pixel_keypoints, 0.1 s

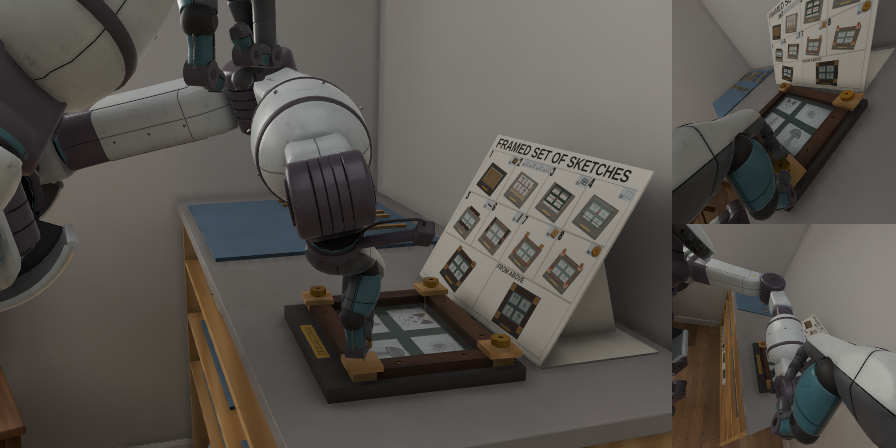R -96 -121 672, -1 97 24, 38 -22 90, 16, tips 24 32 133, 26 84 135, 8 55 93. L 29 155 912, 0 97 26, -13 25 -96, 9, tips 25 -36 133, 26 -76 135, 9 -55 79. Base. Camera 427, 0 -97 -24

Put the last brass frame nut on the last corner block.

R392118500385305497407301503t500500500m500500500 L523549504521691509523681499t501493498i501507497m500501501 B500500500
